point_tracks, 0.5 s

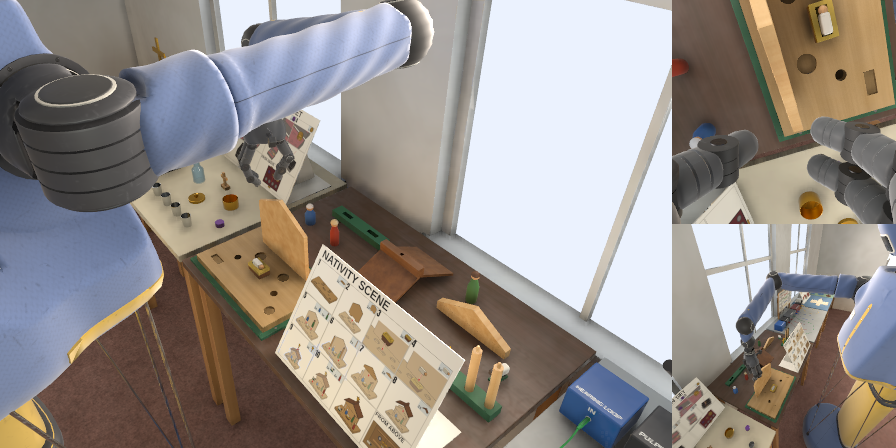R -188 -133 1492, -4 79 61, -95 15 -26, 37, tips 0 -31 177, 15 29 178, -15 29 178. Base. Camera 1048, -1 -80 -60
0: (263.7, 134.5, 1.419)
1: (275.9, 172.6, 1.500)
2: (255.0, 175.3, 1.485)
3: (0.000, -0.031, 0.177)
4: (0.015, 0.029, 0.178)
5: (-0.015, 0.029, 0.178)
base: (0.000, 0.000, 0.000)

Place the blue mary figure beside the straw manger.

0: (292.7, 139.6, 1.505)
1: (306.2, 175.7, 1.583)
2: (283.1, 174.8, 1.586)
3: (0.000, -0.036, 0.177)
4: (0.015, 0.034, 0.178)
5: (-0.015, 0.034, 0.178)
